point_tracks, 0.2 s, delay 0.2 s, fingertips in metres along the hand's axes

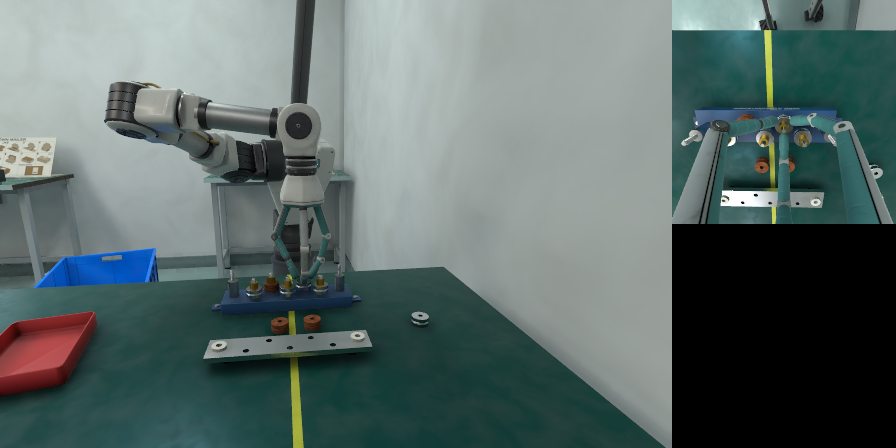R -66 103 737, 0 97 24, 93 9 -36, 21, tips 0 -17 199, 15 9 199, -15 9 199. Base. Camera 329, 0 -97 -24
0: (301.4, 215.9, 0.708)
1: (293.4, 272.4, 0.744)
2: (311.8, 275.3, 0.729)
3 thumb: (0.000, -0.017, 0.199)
4 index: (0.015, 0.009, 0.199)
5 middle: (-0.015, 0.009, 0.199)
base: (0.000, 0.000, 0.000)

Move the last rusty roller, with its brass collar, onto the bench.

0: (300.1, 199.9, 0.701)
1: (289.3, 257.4, 0.739)
2: (313.7, 260.8, 0.719)
3 thumb: (0.000, -0.026, 0.199)
4 index: (0.022, 0.012, 0.199)
5 middle: (-0.022, 0.013, 0.199)
